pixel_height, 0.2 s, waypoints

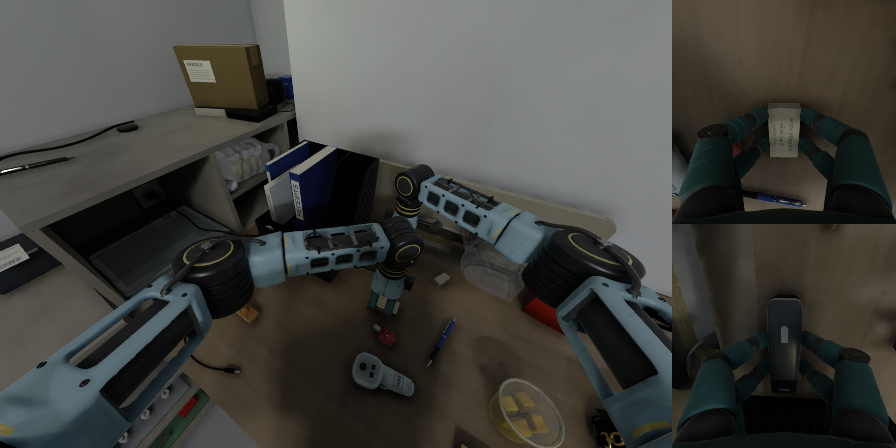R 181 500 455, 0 100 0, -44 0 -90, 26, tips 19 -20 131, 19 22 131, -19 22 131, -19 -21 131. L 116 522 290, 0 100 0, 44 0 90, 29, tips 19 23 131, 19 -22 131, -19 -22 131, -19 23 130. Base. Head 0 42. Camera 542, 0 67 74, 100 0 0

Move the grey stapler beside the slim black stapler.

R397245042500500500485t500511497i500483495m500482494r500516494 L384294051500500500485t500496499i500508498m500507498r500493498 B500500500 E500500
